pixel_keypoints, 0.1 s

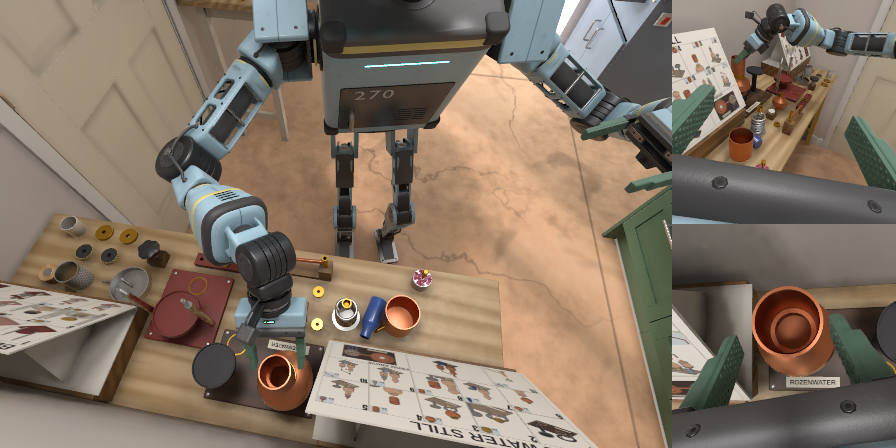R -104 242 627, 1 91 42, -100 1 1, 72. L 462 -110 592, -96 26 -1, -23 -82 52, 110. Base. Camera 900, -1 -49 -87

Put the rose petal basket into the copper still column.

R448588504472669507438673504 L840373500 B500500500
